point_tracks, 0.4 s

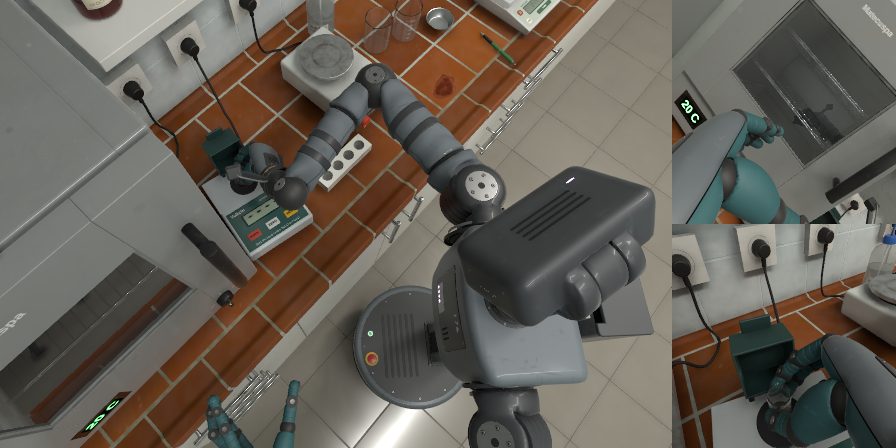R -210 -116 939, -62 22 75, 4 -95 30, 18, tips 15 28 124, 23 61 125, 6 62 125, -10 43 56, -22 42 51. L -119 253 626, -19 -92 33, 98 -15 12, 96, tips 15 12 123, 21 -106 124, 4 -106 125, -13 -107 122, -28 -104 102. Camera 958, 1 -33 -94
0: (266.4, 151.4, 0.849)
1: (238.2, 178.1, 0.933)
2: (240.0, 162.2, 0.945)
3: (0.015, 0.028, 0.124)
4: (0.023, 0.061, 0.125)
5: (0.006, 0.062, 0.125)
6: (-0.010, 0.043, 0.056)
7: (-0.022, 0.042, 0.051)
10: (264.3, 488.7, 0.586)
11: (293.0, 387.9, 0.633)
12: (213.3, 404.0, 0.619)
13: (0.015, 0.012, 0.123)
14: (0.021, -0.106, 0.124)
15: (0.004, -0.106, 0.125)
16: (-0.013, -0.107, 0.122)
17: (-0.028, -0.104, 0.102)

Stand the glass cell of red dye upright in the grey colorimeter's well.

0: (268.1, 154.9, 0.862)
1: (240.2, 177.9, 0.949)
2: (241.3, 168.1, 0.956)
3: (0.016, 0.043, 0.120)
4: (0.022, 0.054, 0.123)
5: (0.006, 0.055, 0.122)
10: (264.6, 488.4, 0.586)
11: (293.2, 387.7, 0.633)
12: (213.6, 403.7, 0.619)
